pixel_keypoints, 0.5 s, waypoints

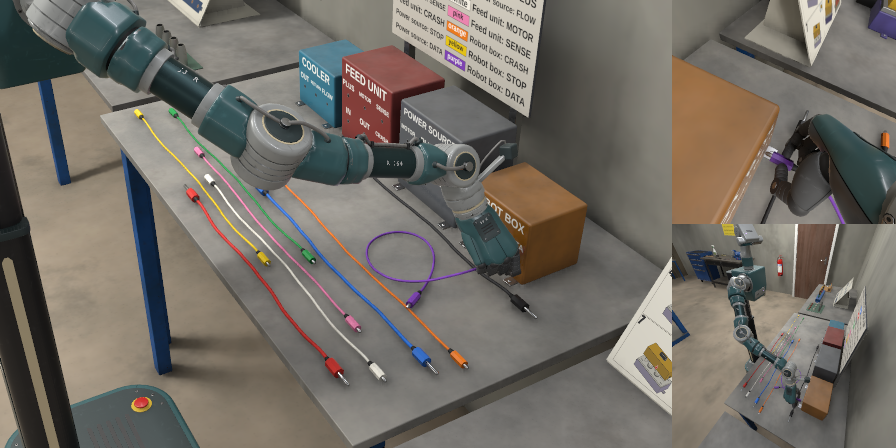R 282 70 1574, 16 52 84, 51 68 -52, 2, tips 19 34 106, 19 57 108, 6 46 62, -10 43 56, -22 42 51. Base. Camera 989, 0 -82 -57

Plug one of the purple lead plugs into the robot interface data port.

R663500504662548502667558504t501516491i503485490m500500500r500500500l500500500 B500500500
